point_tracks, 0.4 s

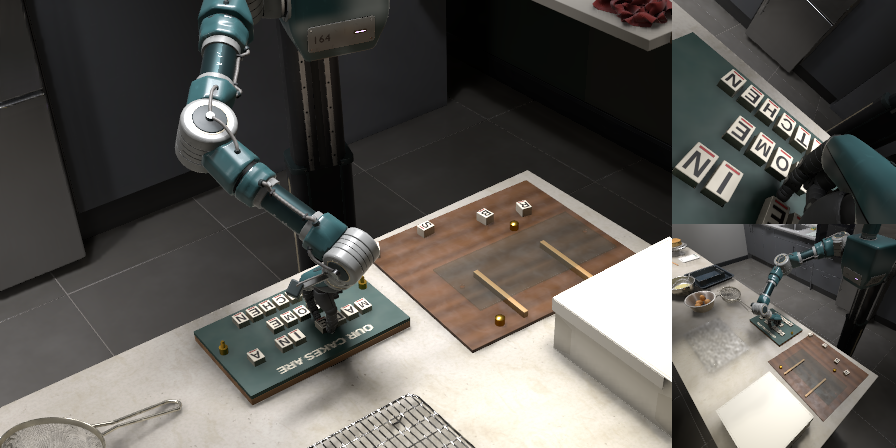R -23 170 1920, 11 81 58, -55 -43 72, 18, tips 15 23 124, 15 67 125, 6 45 63, -10 43 56, -22 41 51. Base. Camera 1268, -7 -82 -57
0: (313.7, 265.6, 1.851)
1: (327.8, 323.9, 1.906)
2: (316.3, 313.3, 1.933)
3: (0.015, 0.023, 0.124)
4: (0.015, 0.067, 0.125)
5: (0.006, 0.045, 0.063)
6: (-0.010, 0.043, 0.056)
7: (-0.022, 0.041, 0.051)
base: (0.000, 0.000, 0.000)

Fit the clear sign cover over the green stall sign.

0: (314.3, 256.6, 1.840)
1: (329.2, 316.6, 1.893)
2: (316.2, 304.0, 1.925)
3: (0.015, 0.019, 0.124)
4: (0.015, 0.074, 0.125)
5: (0.006, 0.043, 0.073)
6: (-0.010, 0.040, 0.063)
7: (-0.021, 0.040, 0.058)
